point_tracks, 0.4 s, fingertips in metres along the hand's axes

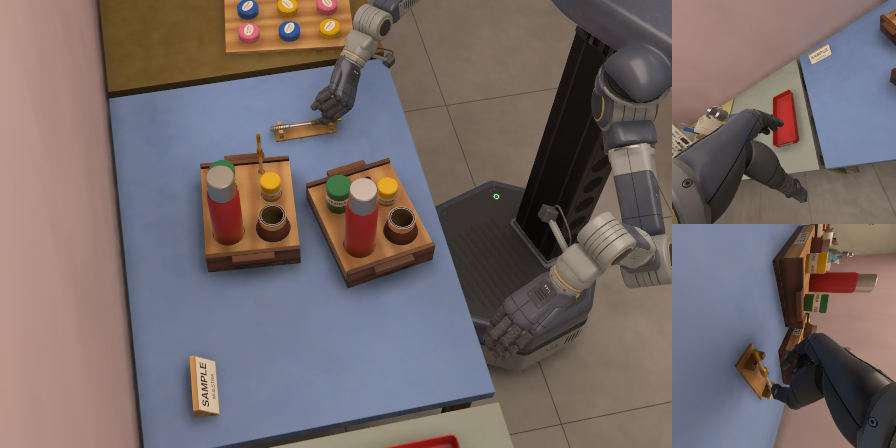R -41 -253 2077, -75 48 46, 20 82 -54, 14, tips 15 26 124, 15 68 125, 6 43 74, -10 40 66, -21 39 60. L 310 173 1560, -1 55 84, 87 -40 28, 96, tips 15 12 123, 21 -106 124, 4 -106 125, -13 -107 122, -28 -104 102. Base. Camera 1657, 1 -55 -84
0: (357.1, 83.3, 2.022)
1: (315.5, 106.4, 2.086)
2: (318.3, 117.8, 2.068)
3 thumb: (0.015, 0.026, 0.124)
4 index: (0.015, 0.068, 0.125)
5 middle: (0.006, 0.043, 0.074)
6 ring: (-0.010, 0.040, 0.066)
7 little: (-0.021, 0.039, 0.060)
10: (529.4, 290.1, 1.460)
11: (543.4, 309.4, 1.576)
12: (488.0, 338.9, 1.544)
13 thumb: (0.015, 0.012, 0.123)
14 index: (0.021, -0.106, 0.124)
15 middle: (0.004, -0.106, 0.125)
16 ring: (-0.013, -0.107, 0.122)
17 little: (-0.028, -0.104, 0.102)
base: (0.000, 0.000, 0.000)

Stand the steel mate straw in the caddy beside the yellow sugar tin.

0: (357.2, 86.7, 2.031)
1: (316.2, 110.7, 2.094)
2: (318.4, 120.0, 2.079)
3 thumb: (0.015, 0.031, 0.124)
4 index: (0.015, 0.064, 0.125)
5 middle: (0.007, 0.044, 0.073)
6 ring: (-0.010, 0.041, 0.065)
7 little: (-0.021, 0.039, 0.059)
10: (529.3, 290.1, 1.460)
11: (543.4, 309.4, 1.576)
12: (487.9, 338.9, 1.544)
